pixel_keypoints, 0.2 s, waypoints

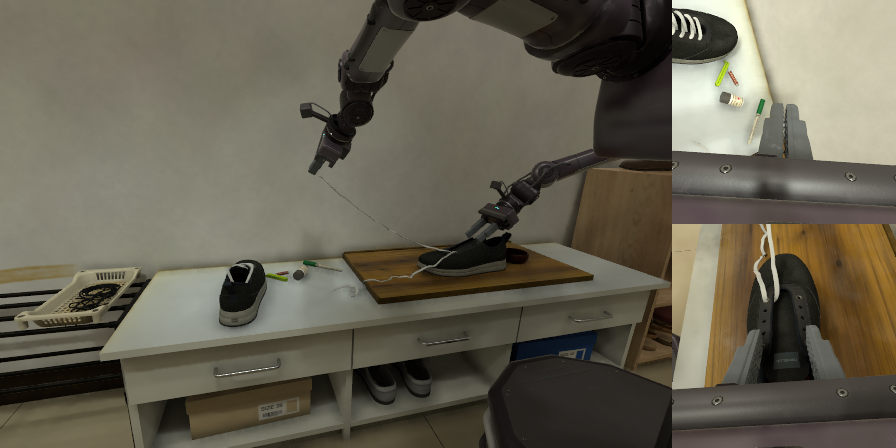R 435 37 1000, -76 65 -2, -24 -25 94, 41. L -56 -143 816, -47 50 73, 15 -76 63, 2. Base. Camera 808, 2 -97 -25

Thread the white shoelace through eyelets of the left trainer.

R665480500642520505632514496 L503380447479428446478435451 B500500500
